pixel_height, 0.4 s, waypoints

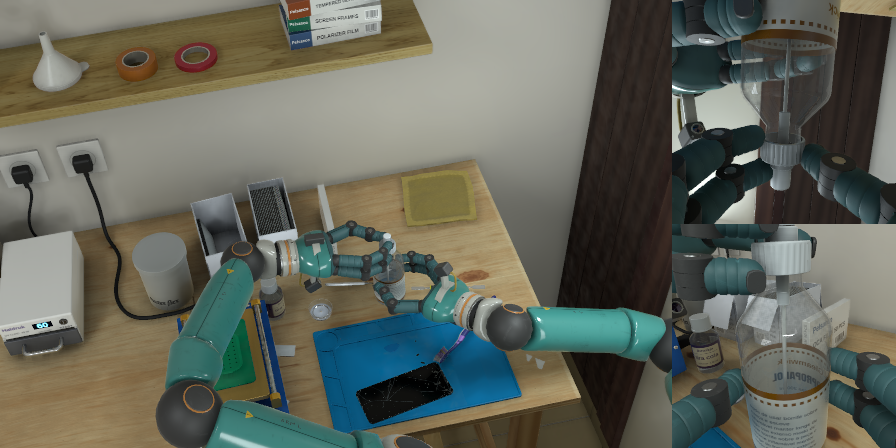R 17 1208 1004, -76 17 63, 63 -1 77, 47, tips 0 -31 145, 12 33 146, -12 33 146. L 1 1132 1010, 96 13 23, -24 2 97, 18, tips 0 19 145, 12 -20 146, -12 -13 146. Camera 1315, -5 73 68, 100 7 0

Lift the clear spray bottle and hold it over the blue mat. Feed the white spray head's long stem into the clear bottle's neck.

R391276108500500500486t500527491i500477494m500477494 L381245181500500500485t500483493i500514495m500514494
